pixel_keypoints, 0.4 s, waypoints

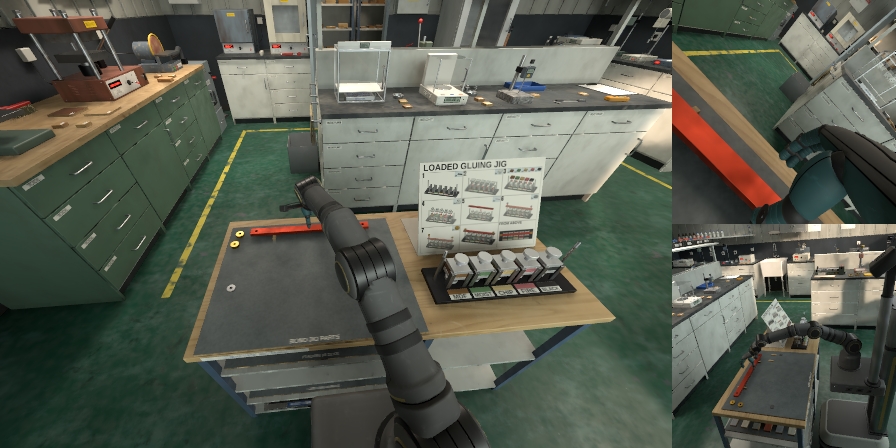R -95 -18 858, 0 75 66, -10 -66 74, 56, tips 12 5 104, 17 73 105, 4 74 105. Base. Camera 632, 0 -75 -67

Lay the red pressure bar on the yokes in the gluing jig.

R470456520473507523473489513t500505500i500495500m500495500 B500500500
